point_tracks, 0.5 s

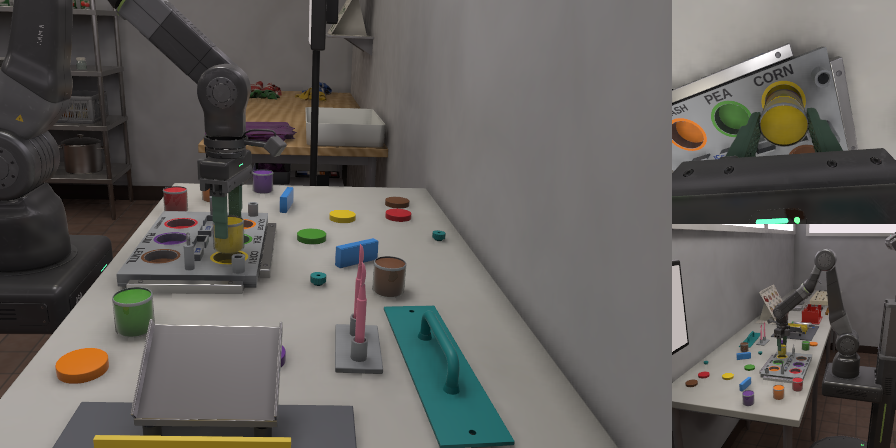R -182 2 958, -4 94 33, -20 32 -93, 51. Base. Camera 1268, 4 -94 -33
0: (225.5, 154.3, 0.918)
1: (235.3, 217.6, 0.991)
2: (219.2, 231.1, 0.925)
base: (0.000, 0.000, 0.000)

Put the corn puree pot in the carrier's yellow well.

0: (226.4, 170.3, 0.927)
1: (235.7, 232.1, 0.999)
2: (220.4, 246.0, 0.935)
